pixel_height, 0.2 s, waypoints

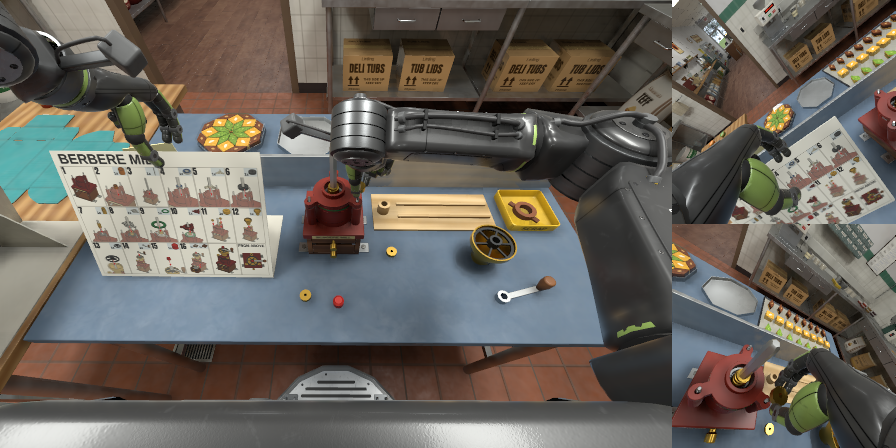R 48 395 378, 0 100 0, 35 0 94, 19, tips 16 27 124, 23 62 125, 6 60 125, -10 43 56, -22 42 51. L -273 276 347, 0 100 0, 0 0 -100, 42, tips 15 -18 125, 24 -75 126, 6 -75 125, -9 -40 66, -21 -39 60. Base. Head 0 54. Camera 618, 0 81 58, 100 0 0

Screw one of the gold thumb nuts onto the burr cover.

R358186217500500500485t501514496i499493498m500493497r500500500l501499501 L162146342t500499500i500500500m500500500r500500500l500500500 B500500500
